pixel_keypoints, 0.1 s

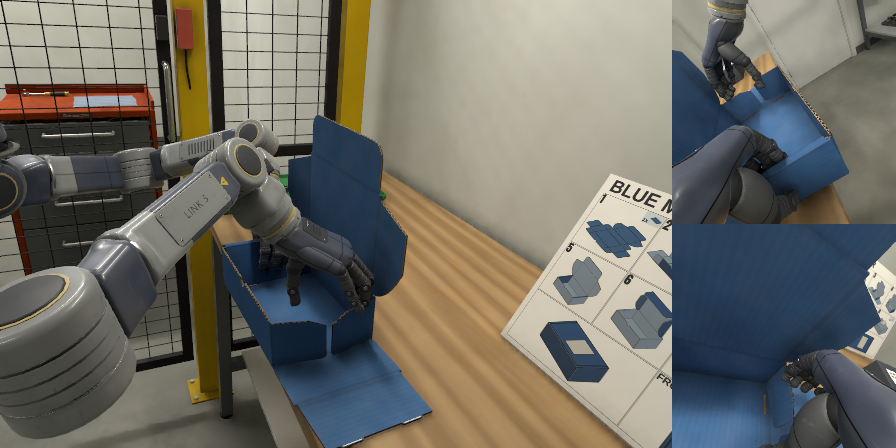R -14 106 714, 1 87 49, 100 -3 3, 76, tips 15 2 124, 21 92 126, 4 93 125, -12 93 122, -27 91 108. L -136 68 901, -11 96 27, -46 -29 84, 17, tips 16 -33 123, 22 -65 125, 5 -66 124, -12 -67 121, -26 -64 109. Base. Camera 1321, 6 -91 -40

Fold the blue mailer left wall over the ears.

R491511508455616505523616508t500499500i500501499m500501502r500500500l499503499 L430463508424554499428559512t502475490i499519494m500510497r500503499l500501500 B500500500
